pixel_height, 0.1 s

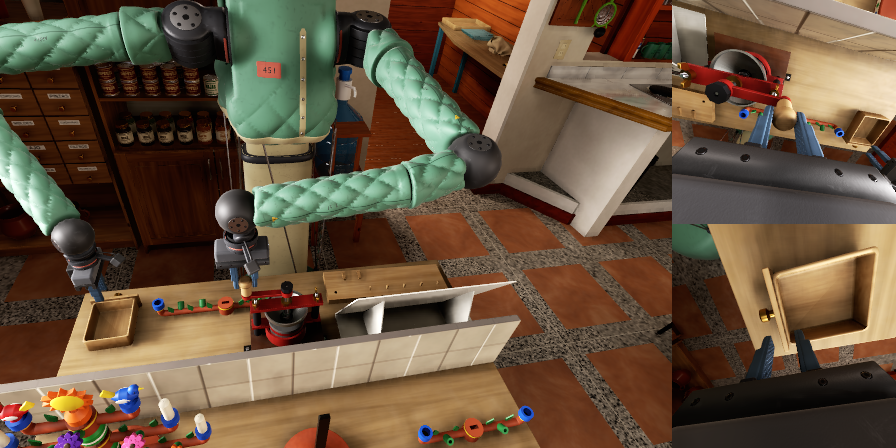R -577 891 689, 0 100 0, 24 0 -97, 30. L -150 697 590, 0 100 0, -98 0 -20, 30. Base. Camera 975, 6 65 76, 100 -9 0

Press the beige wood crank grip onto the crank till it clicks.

R100291084 L244282273500500500491 B500500500
